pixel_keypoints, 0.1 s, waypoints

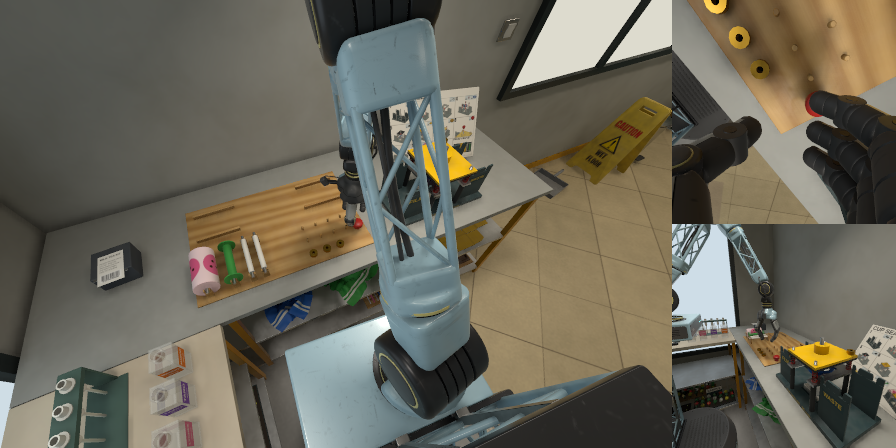R 55 -36 942, 1 60 80, 18 -78 59, 42, tips 0 -33 176, 30 31 178, 0 32 178, -30 31 178. Base. Head -19 53. Camera 888, 0 -60 -80

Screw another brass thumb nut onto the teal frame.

R512453500510503496511478504t500500500i500501500m500500500r500500500
